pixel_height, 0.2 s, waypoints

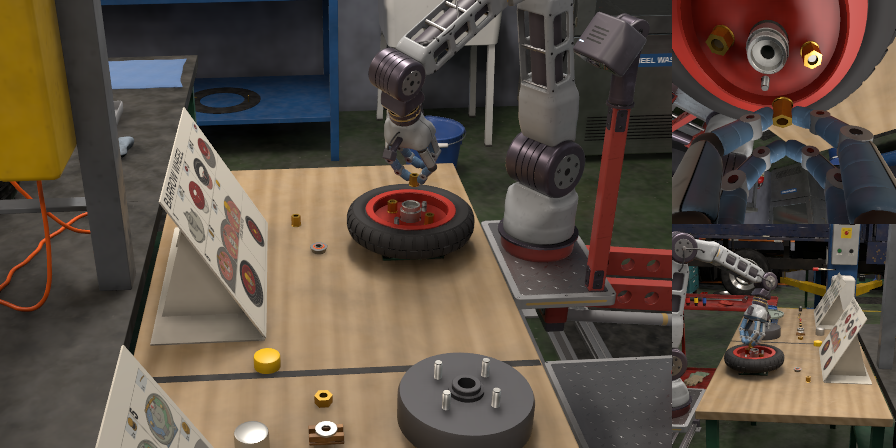R 153 724 1629, 20 90 38, -87 -2 50, 12, tips 18 -15 146, 18 13 146, -18 7 146, -18 -4 146. Base. Camera 866, 0 46 89, 100 1 0

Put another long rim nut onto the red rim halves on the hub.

R426179123501491497489t500511496i500483492m500484491r500518491 B500500500
